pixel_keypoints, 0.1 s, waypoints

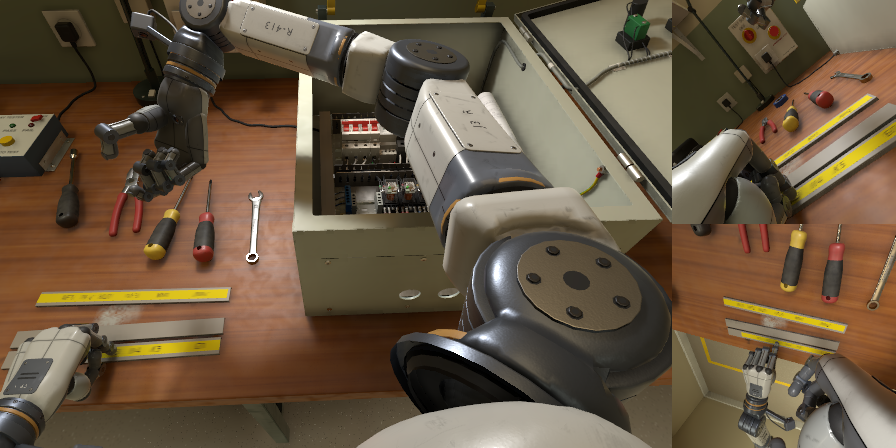R -252 -51 416, -48 69 -53, 1 62 79, 28, tips 16 17 107, 16 77 108, 6 44 74, -10 40 66, -21 39 60. L -327 182 521, -2 23 97, 4 97 -23, 0, tips 21 -44 80, 17 -48 124, 6 -43 74, -10 -40 67, -22 -39 60. Camera 1281, 0 -62 -79

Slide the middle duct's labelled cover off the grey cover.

R354348499271412504290453495t500500500i500500500m500500500r500500500l500500499 L209707506272702503273680504t500501500i500499500m500500500r500500500l501500500
